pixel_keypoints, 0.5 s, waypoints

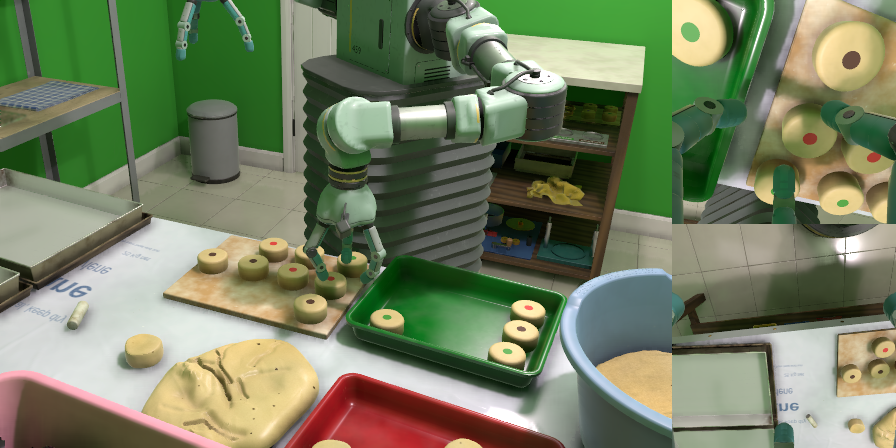R -255 -356 1400, -1 89 45, 51 39 -76, 142, tips 0 -82 147, 71 41 147, -71 41 147. L 15 71 1135, -2 89 45, -90 18 -40, 60, tips 0 38 146, 33 -19 146, -33 -19 146. Base. Camera 649, 2 -89 -45

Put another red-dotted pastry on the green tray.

R368142500 L495460526472566523515550526t500499500i499500500m500500500 B500500500
